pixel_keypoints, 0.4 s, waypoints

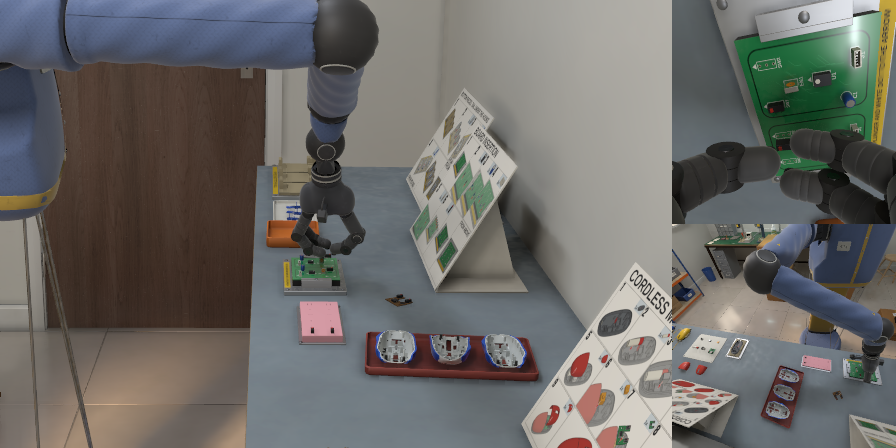R -15 58 2322, 2 82 58, -98 -9 16, 3, tips 0 -14 159, 15 13 161, -15 8 159. Base. Camera 1554, 2 -96 -29

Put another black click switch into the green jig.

R491479506496548507489547506t500502499i500496498m500500500
